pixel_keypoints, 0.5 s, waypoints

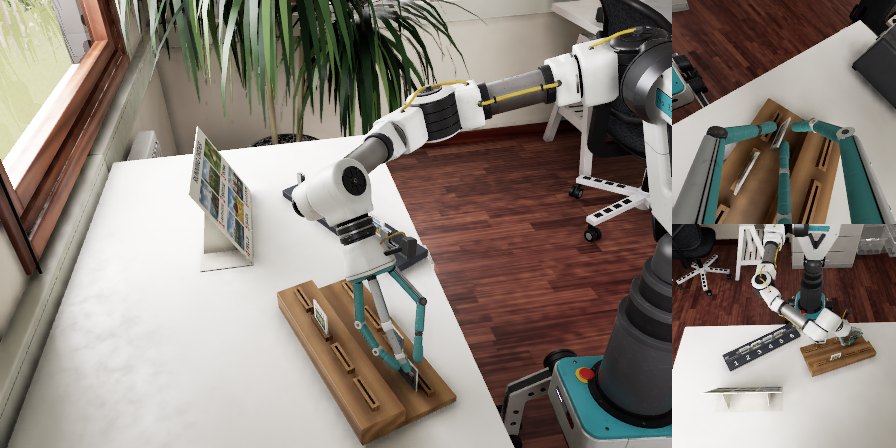R 109 214 881, 35 94 -1, -87 33 -37, 25, tips 0 -19 200, 17 9 199, -16 10 199. Camera 744, -5 -82 -57

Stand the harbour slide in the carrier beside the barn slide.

R541598502577697500558711504t500505500i496498500m504497500
